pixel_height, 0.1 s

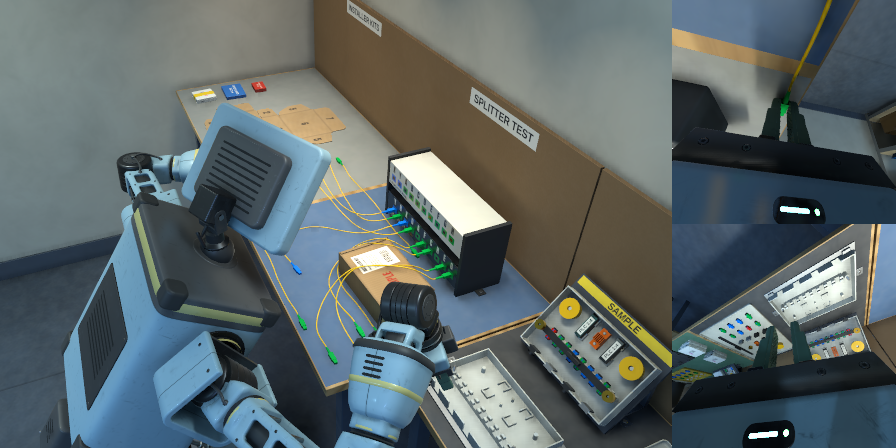R 196 878 698, 38 92 5, -11 -1 99, 19. L -301 1131 1585, -18 89 41, -92 0 -40, 11. Base. Camera 1149, 0 61 80, 100 0 0

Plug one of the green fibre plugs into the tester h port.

L241200038500501500489 B500500500
